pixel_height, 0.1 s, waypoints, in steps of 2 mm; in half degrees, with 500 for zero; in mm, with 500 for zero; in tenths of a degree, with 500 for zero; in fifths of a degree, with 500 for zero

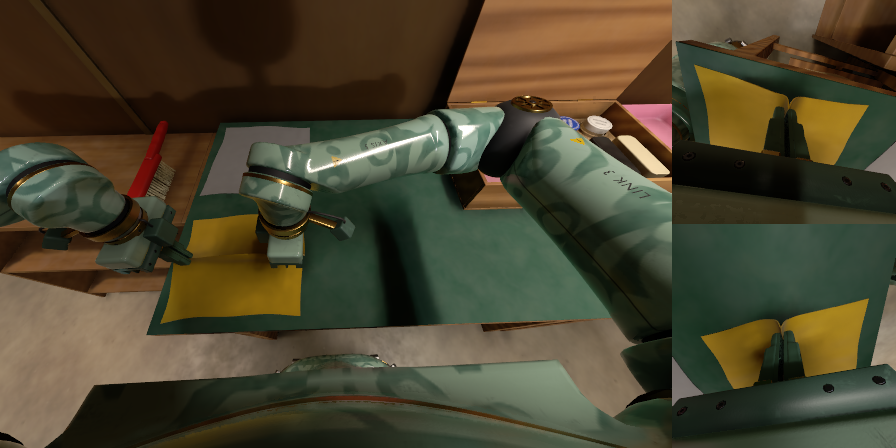R -85 402 165, -11 99 -2, 5 -2 -100, 2. L -292 403 157, 10 100 -1, -4 2 100, 2. Base. Head -3 60. Camera 1197, 0 87 50, 100 0 0

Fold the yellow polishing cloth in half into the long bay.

R288245414500500499498 L171250413500500500498 B500501500 E500500
